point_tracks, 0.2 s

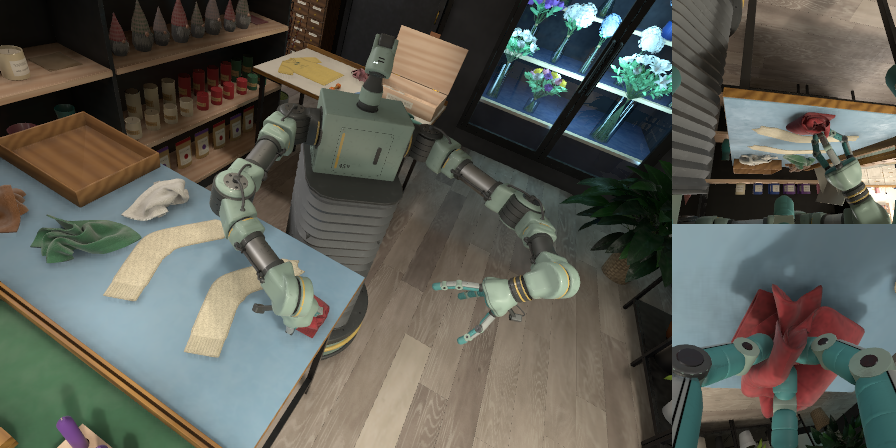R -89 234 957, -1 39 92, 46 -82 35, 13, tips 0 -17 146, 11 7 145, -12 8 145. L 301 211 943, -75 37 55, 9 88 -47, 142, tips 0 82 147, 71 -41 146, -71 -41 147. Base. Camera 857, 21 -72 -66
0: (296.4, 305.3, 0.846)
1: (297.4, 319.7, 0.951)
2: (303.7, 308.0, 0.962)
3: (0.000, -0.017, 0.146)
4: (0.011, 0.007, 0.145)
5: (-0.012, 0.008, 0.145)
10: (500.4, 293.3, 0.877)
11: (461.6, 338.7, 0.905)
12: (446.1, 275.9, 0.981)
13: (0.000, 0.082, 0.147)
14: (0.071, -0.041, 0.146)
15: (-0.071, -0.041, 0.147)
base: (0.000, 0.000, 0.000)

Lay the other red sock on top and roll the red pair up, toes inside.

0: (298.6, 301.0, 0.850)
1: (295.5, 322.9, 0.945)
2: (304.8, 306.3, 0.967)
3: (0.000, -0.022, 0.147)
4: (0.020, 0.011, 0.147)
5: (-0.019, 0.011, 0.147)
